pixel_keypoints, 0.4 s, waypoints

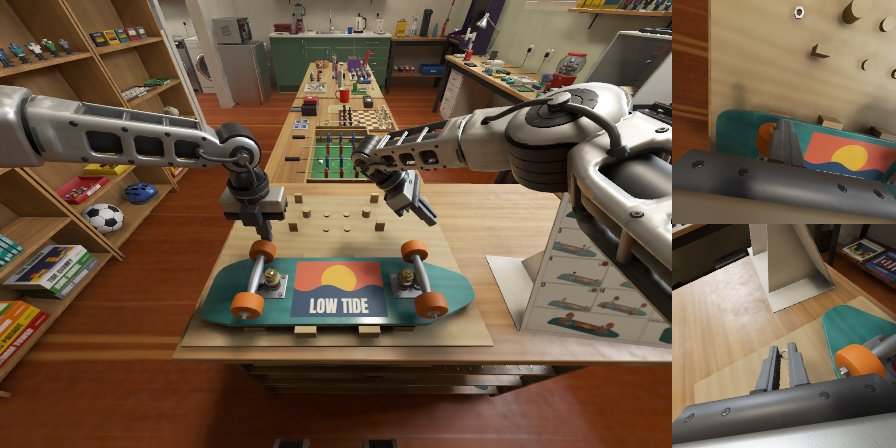R 222 -15 525, 73 62 29, -31 68 -67, 12. L -153 28 497, 0 70 71, 100 -1 0, 0. Base. Head 0 45. Camera 473, 0 -71 -71

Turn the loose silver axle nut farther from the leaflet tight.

R560438500593485492593493508 L406454502427518502418518502 B500500500 E499500
